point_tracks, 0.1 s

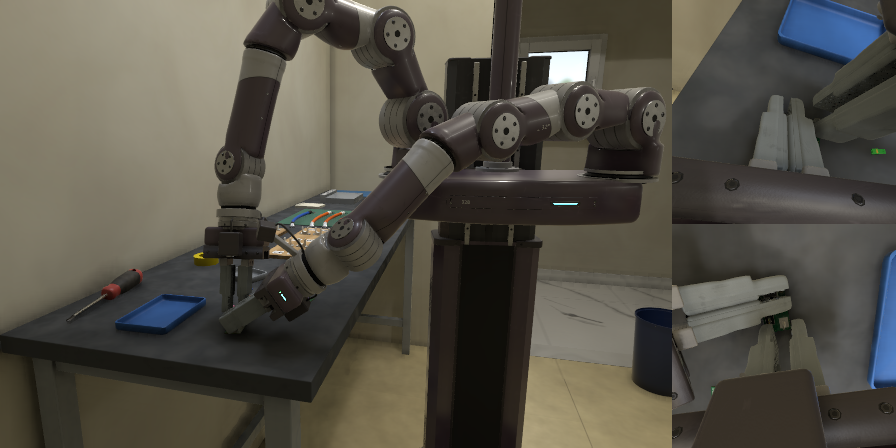R -161 129 722, -2 100 -6, -100 -2 8, 15. L -158 146 686, -83 53 18, 8 -21 97, 5. Camera 304, 0 -98 -20
0: (237.0, 228.4, 0.729)
1: (245.2, 303.7, 0.721)
2: (223.8, 303.0, 0.724)
10: (295.2, 278.8, 0.664)
11: (233.6, 315.7, 0.698)
12: (228.7, 322.5, 0.674)

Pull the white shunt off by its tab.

0: (237.4, 233.5, 0.730)
1: (245.4, 308.8, 0.721)
2: (223.9, 308.1, 0.724)
10: (295.3, 278.8, 0.664)
11: (233.3, 316.3, 0.696)
12: (229.2, 321.8, 0.676)
